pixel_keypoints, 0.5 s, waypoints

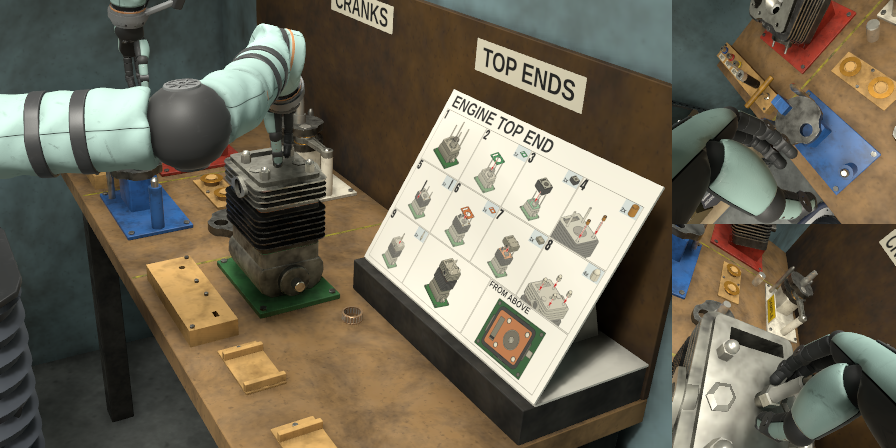R -86 -107 1276, -2 90 43, 12 -42 90, 25, tips 12 21 104, 20 58 105, 6 58 105. L -337 -235 1446, 17 98 6, 43 -2 -90, 32, tips 13 -16 105, 20 -61 105, 5 -62 105. Base. Camera 1477, 2 -90 -44

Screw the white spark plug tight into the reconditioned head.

R443281501449399509438389495t501507500i500495500m500492500 L294194501311293499303300502t500500500i500500500m500500500 B500500500
